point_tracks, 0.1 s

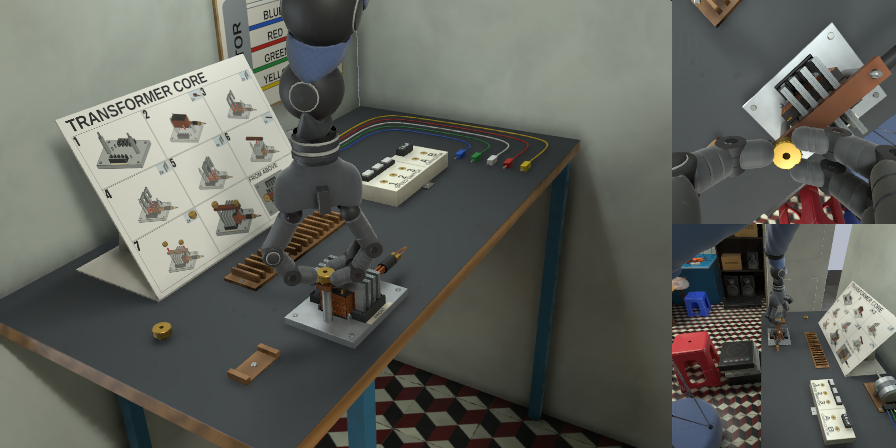R -16 75 930, 5 89 46, 98 -13 14, 13, tips 0 -19 159, 15 16 160, -15 16 160. Camera 1390, -5 -89 -46
0: (317.9, 198.0, 0.876)
1: (311.0, 280.6, 0.928)
2: (335.2, 277.2, 0.933)
3: (0.000, -0.019, 0.159)
4: (0.015, 0.016, 0.160)
5: (-0.015, 0.016, 0.160)

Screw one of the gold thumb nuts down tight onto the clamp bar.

0: (318.1, 197.1, 0.876)
1: (316.1, 277.4, 0.933)
2: (330.5, 278.7, 0.928)
3: (0.000, -0.014, 0.156)
4: (0.015, 0.012, 0.158)
5: (-0.015, 0.013, 0.158)
